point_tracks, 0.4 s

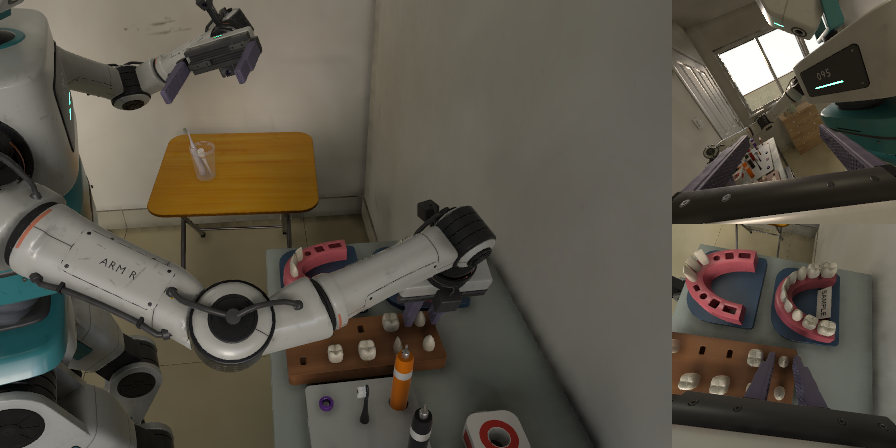R 140 152 883, -7 53 85, 99 -8 13, 32. L -225 -237 909, -6 65 -76, -95 19 24, 128. Base. Camera 690, 2 -80 -60
0: (436.8, 283.7, 0.782)
1: (404.6, 316.8, 0.880)
2: (435.3, 313.6, 0.887)
10: (218.8, 54.5, 1.000)
11: (164.6, 94.4, 0.927)
12: (242.3, 72.6, 0.891)
base: (0.000, 0.000, 0.000)

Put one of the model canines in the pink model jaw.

0: (437.1, 282.2, 0.780)
1: (414.2, 314.5, 0.880)
2: (426.2, 313.3, 0.883)
